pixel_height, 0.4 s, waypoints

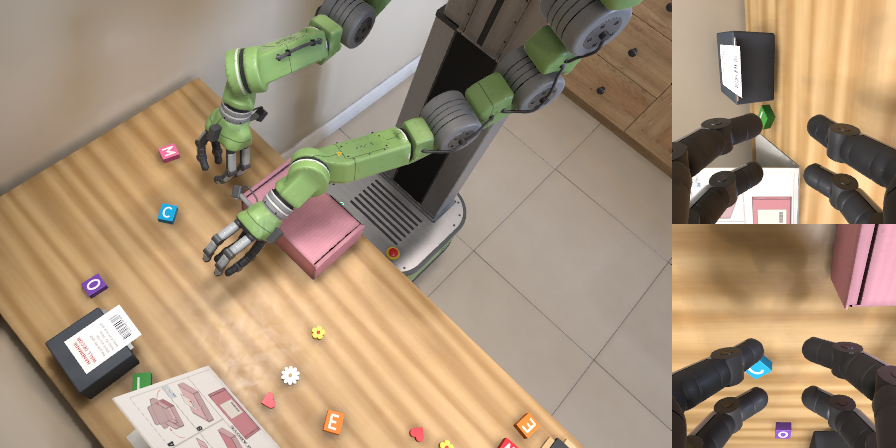R -119 1007 621, -24 94 -24, 71 0 -70, 24, tips 19 -20 146, 18 20 147, -18 20 147, -18 -19 147. L -98 1028 416, -65 51 -57, 38 86 34, 28, tips 18 22 147, 18 -22 146, -18 -22 147, -18 22 146. Base. Camera 1140, 11 89 45, 99 -13 0

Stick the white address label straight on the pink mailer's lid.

R218167133500500500501t500500500i500500500m500500500r500500500 L219262112500500500499t500500500i500500500m500500500r500500500 B587483501
